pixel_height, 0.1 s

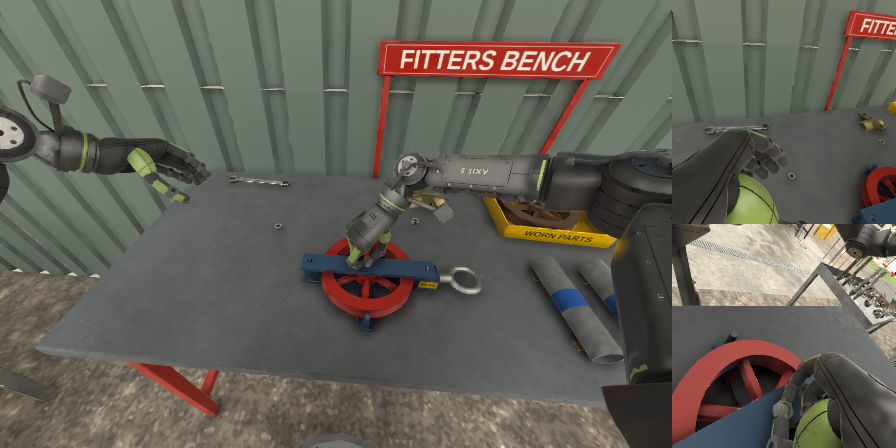R 69 437 355, 0 100 -1, -87 0 -49, 6, tips 18 32 106, 19 62 108, 6 45 62, -10 43 55, -22 42 50. L -271 256 397, 67 74 -4, -8 1 -100, 61, tips 15 -9 125, 21 -85 126, 4 -85 125, -12 -85 122, -27 -87 109. Base. Head -7 42. Camera 496, 0 67 74, 100 0 0

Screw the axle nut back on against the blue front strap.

R365261060500528501494t501508497i501489494m500500500r500499500l500500500 L192183240500500500501t500500500i500500500m500500500r500499500l500501500 B500500500
